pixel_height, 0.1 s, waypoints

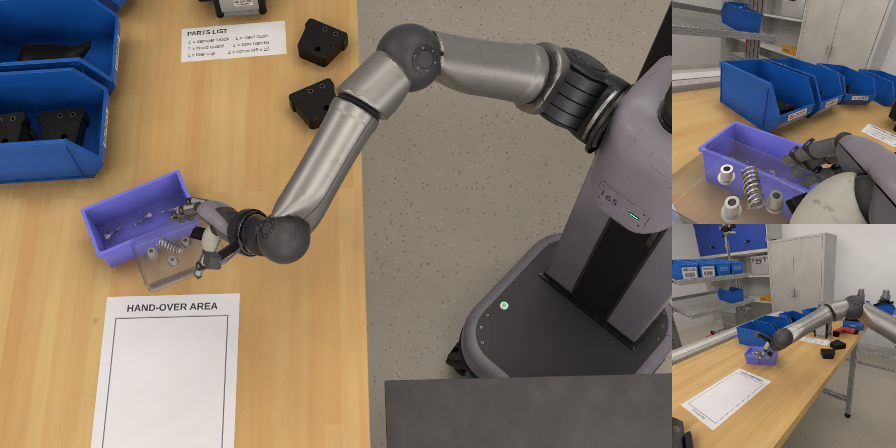R -270 1164 546, -61 77 -20, -39 -7 92, 81, tips 13 -8 104, 17 86 104, 3 86 105, -11 86 102. Camera 1278, -4 90 44, 100 5 0

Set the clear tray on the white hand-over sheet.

R182270117499477500485t500531502i500481503m500491501r500496501
